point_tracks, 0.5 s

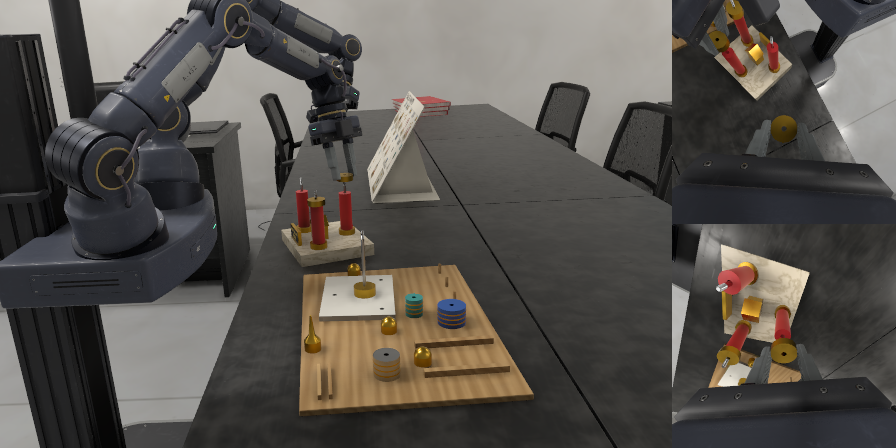R 18 -114 1360, 21 97 10, 79 -23 57, 36. L -17 -230 1547, -18 98 -7, -85 -12 52, 37. Base. Camera 483, -6 -95 -31
0: (332.1, 119.0, 1.348)
1: (333.4, 174.3, 1.344)
2: (352.8, 169.8, 1.375)
10: (336.8, 87.7, 1.556)
11: (318.9, 132.6, 1.562)
12: (337.7, 133.5, 1.532)
base: (0.000, 0.000, 0.000)

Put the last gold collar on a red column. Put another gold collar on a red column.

0: (332.7, 127.0, 1.353)
1: (335.0, 181.7, 1.351)
2: (352.2, 177.6, 1.379)
10: (336.8, 87.6, 1.556)
11: (320.0, 132.5, 1.560)
12: (336.5, 133.3, 1.534)
